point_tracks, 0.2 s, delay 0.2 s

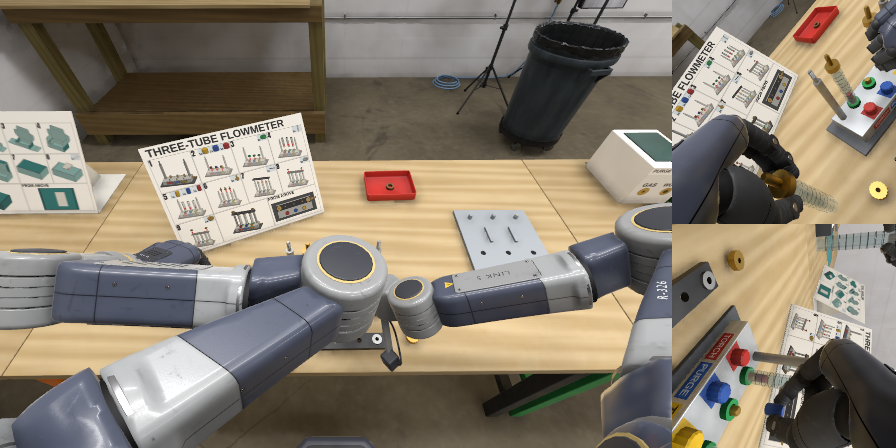R 4 121 648, 1 -7 100, -100 0 1, 1, tips 15 36 125, 16 58 126, 7 45 64, -10 41 58, -21 41 52. L -236 113 518, 1 63 77, -34 73 -59, 12, tips 14 -31 124, 23 -59 125, 6 -59 125, -10 -43 56, -22 -42 51. Base. Head 0 49. Camera 698, 0 -66 -75
0: (336.6, 296.9, 0.528)
1: (341.6, 279.4, 0.648)
2: (332.0, 279.3, 0.648)
3: (0.015, 0.036, 0.125)
4: (0.016, 0.058, 0.126)
5: (0.007, 0.045, 0.064)
6: (-0.010, 0.041, 0.058)
7: (-0.021, 0.041, 0.052)
10: (165.4, 249.0, 0.425)
11: (190.9, 297.2, 0.508)
12: (202.4, 280.9, 0.527)
13: (0.014, -0.031, 0.124)
14: (0.023, -0.059, 0.125)
15: (0.006, -0.059, 0.125)
16: (-0.010, -0.043, 0.056)
17: (-0.022, -0.042, 0.051)
base: (0.000, 0.000, 0.000)
head: (-0.002, 0.849)

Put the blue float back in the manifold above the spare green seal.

0: (331.9, 286.4, 0.587)
1: (336.4, 272.3, 0.707)
2: (327.8, 272.4, 0.707)
3: (0.016, 0.043, 0.122)
4: (0.017, 0.051, 0.123)
6: (-0.010, 0.041, 0.059)
10: (165.5, 248.9, 0.425)
11: (193.3, 293.8, 0.512)
12: (200.4, 283.7, 0.524)
13: (0.017, -0.053, 0.117)
14: (0.021, -0.048, 0.121)
15: (0.005, -0.048, 0.120)
16: (-0.011, -0.043, 0.055)
17: (-0.021, -0.042, 0.051)
